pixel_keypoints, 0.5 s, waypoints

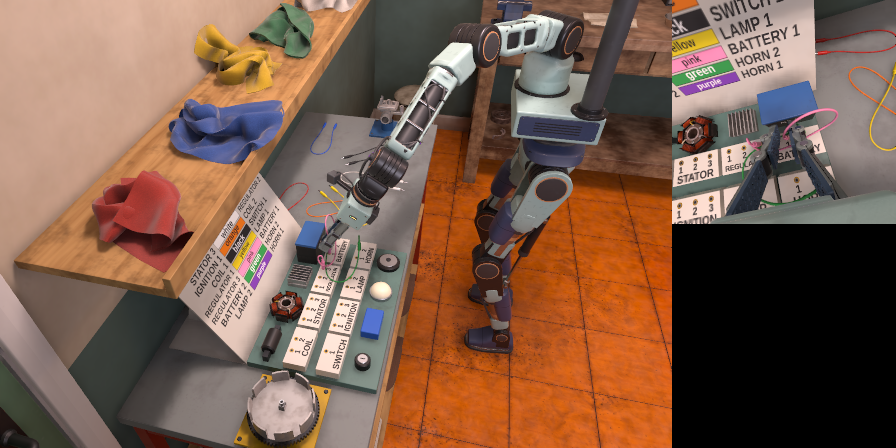R -20 42 1229, -46 57 68, 25 -65 72, 17. Base. Camera 1721, -3 -75 -66

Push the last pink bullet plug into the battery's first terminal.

R519482497494532498498517498 B500500500
